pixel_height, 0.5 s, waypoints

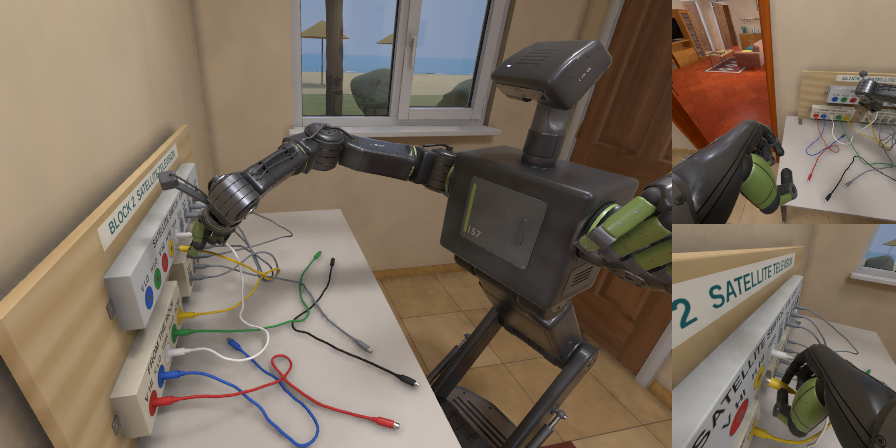R -285 375 595, -49 87 -8, -18 -1 98, 1, tips 18 35 107, 18 56 109, 6 45 62, -10 43 56, -22 42 50. L 259 164 296, -33 82 47, 82 0 57, 10, tips 17 -29 107, 18 -65 108, 6 -44 74, -10 -40 66, -21 -39 60. Base. Camera 574, 1 45 89, 100 -3 0

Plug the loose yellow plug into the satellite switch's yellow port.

R189251199501499493499t501510495i502490494m500500500r500500500l500500500 L587243410500500500499t500500500i500500500m500500500r500500499l500500500 B500500500
